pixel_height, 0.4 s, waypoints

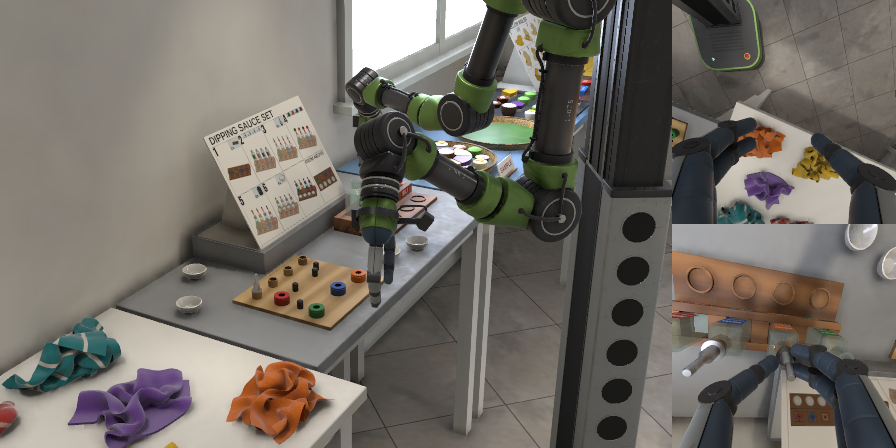R 79 813 2258, -2 99 -10, -27 -11 -96, 13, tips 0 -14 145, 12 16 147, -12 15 146. L 59 656 1249, 0 100 0, -17 0 -99, 59, tips 0 38 145, 12 -38 146, -12 -38 146. Base. Camera 968, -1 40 92, 100 1 0

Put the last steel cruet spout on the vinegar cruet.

R367146206500498500506t500497500i500502500m500503500 L378285313500500500501t500500500i500500500m500500500 B500500500
